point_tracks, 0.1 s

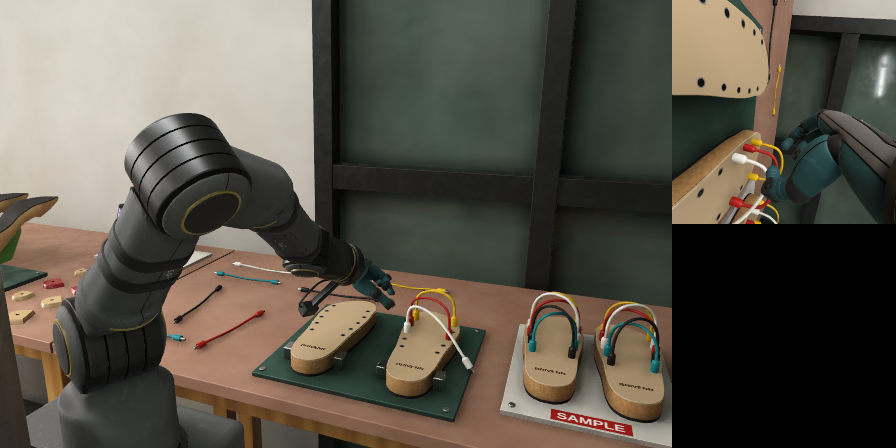R 96 124 912, 76 62 21, 3 -35 94, 15, tips 15 20 95, 14 60 97, 5 36 62. Base. Camera 454, -1 -97 -26
0: (337.9, 253.9, 0.887)
1: (393.2, 302.7, 0.896)
2: (391.7, 292.5, 0.929)
3: (0.015, 0.020, 0.095)
4: (0.014, 0.060, 0.097)
5: (0.005, 0.036, 0.062)
base: (0.000, 0.000, 0.000)

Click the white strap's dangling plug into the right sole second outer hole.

0: (337.8, 254.0, 0.887)
1: (394.0, 308.3, 0.879)
2: (390.9, 287.4, 0.946)
3: (0.015, -0.007, 0.104)
4: (0.013, 0.087, 0.105)
5: (0.005, 0.037, 0.062)
